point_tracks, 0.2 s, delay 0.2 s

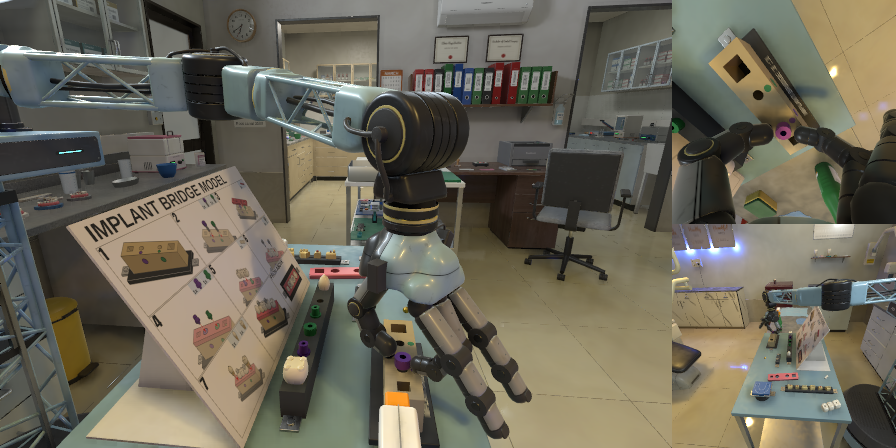R 84 171 449, 1 96 29, 71 19 -68, 24, tips 0 -25 157, 30 125 157, 0 23 160, -30 124 157. Camera 1224, -1 -96 -29
0: (406.4, 272.0, 0.414)
1: (387.9, 352.2, 0.464)
2: (417.6, 368.3, 0.434)
3: (0.000, -0.025, 0.157)
4: (0.030, 0.125, 0.157)
5: (0.000, 0.023, 0.160)
6: (-0.030, 0.124, 0.157)

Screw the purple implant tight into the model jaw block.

0: (407.1, 271.7, 0.414)
1: (384.9, 357.3, 0.454)
2: (421.4, 361.9, 0.444)
5: (0.000, 0.022, 0.160)
